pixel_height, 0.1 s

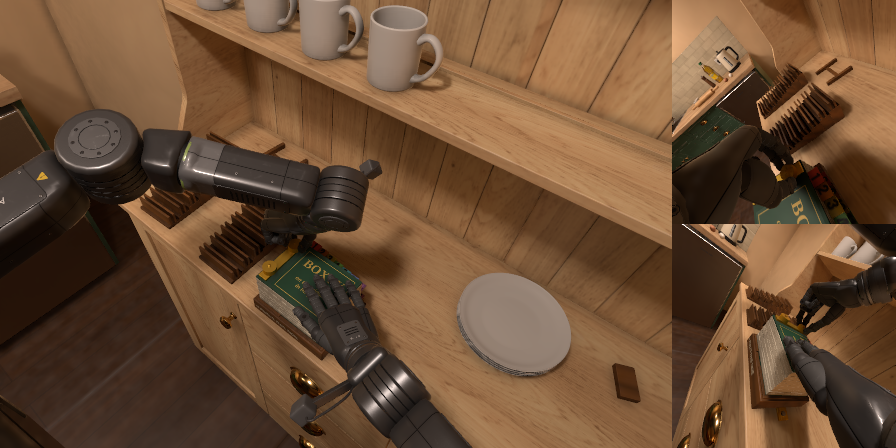R 13 661 311, -9 96 26, -35 -28 90, 30, tips 56 104 74, 27 144 96, 5 153 102, -18 145 97, -40 123 85. L -53 598 470, 0 100 1, 77 0 -63, 15, tips 15 -33 124, 24 -62 125, 6 -63 125, -10 -40 62, -21 -39 56. Base. Camera 726, 2 76 65, 100 -3 0

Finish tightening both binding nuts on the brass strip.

R330345053492501498485t500500500i500499500m499478519r500499501l500500500 L295241127500505501485t503471488i497514495m500515494r500500497l501500499 B500500500
